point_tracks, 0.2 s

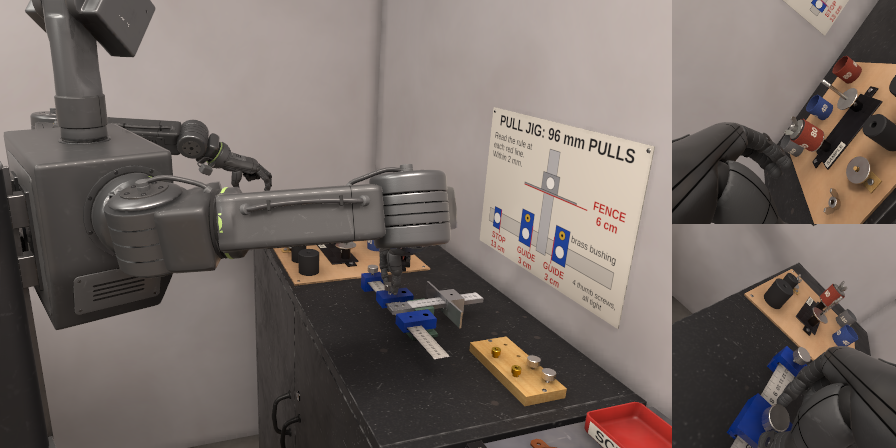R 106 118 1128, -1 95 32, -31 -31 90, 14, tips 12 22 105, 13 60 106, 6 37 59, -8 34 53, -18 34 47. L -204 -78 1443, 17 80 57, -94 30 -14, 53, tips 12 -6 104, 20 -72 105, 5 -72 106, -8 -34 56, -18 -33 50. Base. Camera 561, 2 -95 -33
0: (392.4, 225.4, 1.090)
1: (393.1, 287.3, 1.113)
2: (386.3, 280.2, 1.144)
3: (0.012, 0.022, 0.105)
4: (0.013, 0.060, 0.106)
5: (0.006, 0.037, 0.059)
6: (-0.008, 0.034, 0.053)
7: (-0.018, 0.034, 0.047)
10: (240.0, 149.5, 1.374)
11: (238.7, 196.0, 1.438)
12: (267.1, 187.2, 1.448)
13: (0.012, -0.006, 0.104)
14: (0.020, -0.072, 0.105)
15: (0.005, -0.072, 0.106)
16: (-0.008, -0.034, 0.056)
17: (-0.018, -0.033, 0.050)
base: (0.000, 0.000, 0.000)

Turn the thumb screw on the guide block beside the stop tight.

0: (392.7, 225.7, 1.090)
1: (392.9, 287.0, 1.116)
2: (387.1, 281.1, 1.142)
3: (-0.001, 0.027, 0.104)
4: (0.025, 0.055, 0.105)
5: (0.006, 0.037, 0.058)
10: (240.1, 149.5, 1.374)
11: (238.8, 196.0, 1.438)
12: (267.2, 187.2, 1.448)
